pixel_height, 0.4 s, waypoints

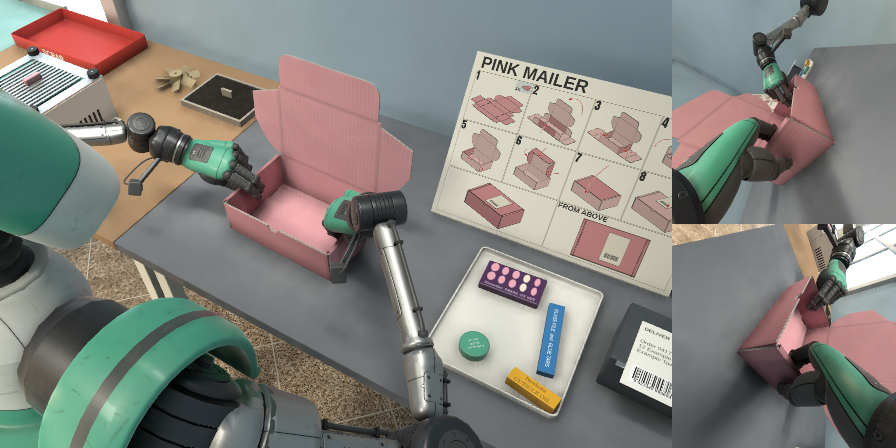R 4 746 676, 32 89 32, -79 6 61, 4, tips 13 46 123, 23 65 123, 6 65 123, -10 43 56, -22 42 51. L -206 743 810, 55 83 14, -77 43 47, 9, tips 16 -46 124, 23 -73 125, 8 -68 126, -11 -43 56, -22 -42 51. Base. Camera 783, -4 72 69, 100 5 0

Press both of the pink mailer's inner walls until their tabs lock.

R357241034500500501496t507527486i499493497m500491497r500500501l500500500 L252190043518502524491t504477488i500500500m497523489r500500500l500500500 B500500500
